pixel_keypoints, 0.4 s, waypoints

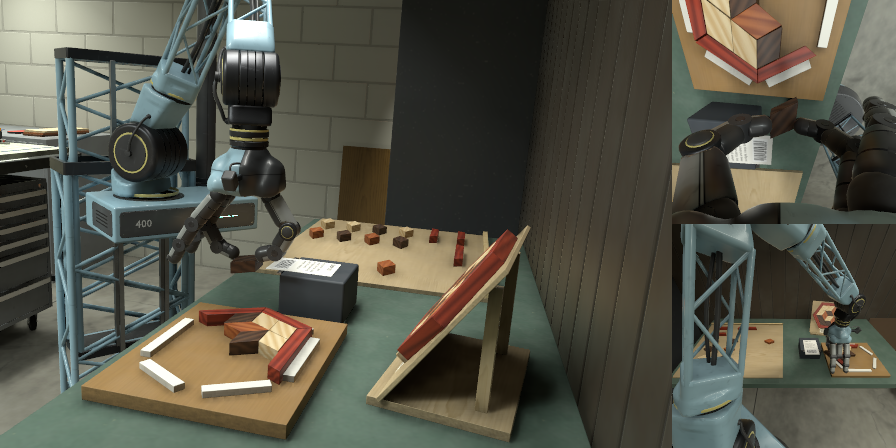R -143 54 920, -6 97 22, -98 -10 17, 26, tips 0 -27 158, 30 108 170, 0 22 160, -30 108 169. Base. Camera 361, 6 -98 -21

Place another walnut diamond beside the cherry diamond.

R382474404391597406371592405t500502499i500500500m500497499r500500500 B500500500
